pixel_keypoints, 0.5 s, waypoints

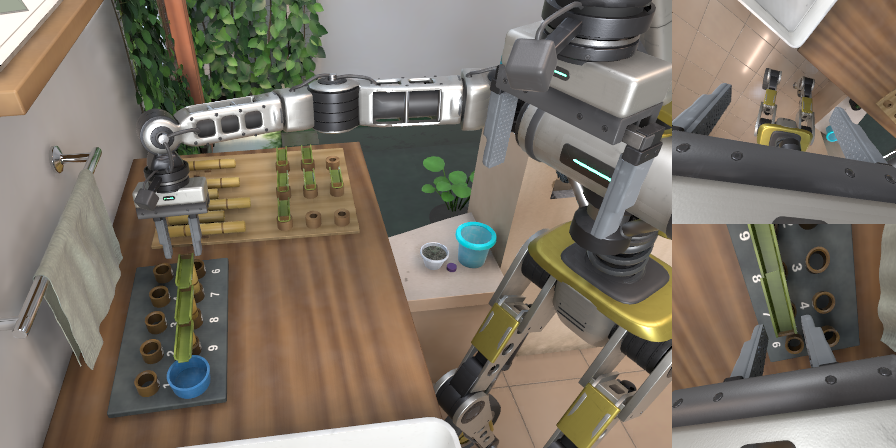R -264 42 920, 4 89 46, -99 9 -8, 39. L 180 -34 457, 1 77 64, -53 -53 66, 110. Base. Camera 748, -2 -77 -64

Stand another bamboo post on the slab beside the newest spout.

R364376541380479516352474531 L747234500 B500500500
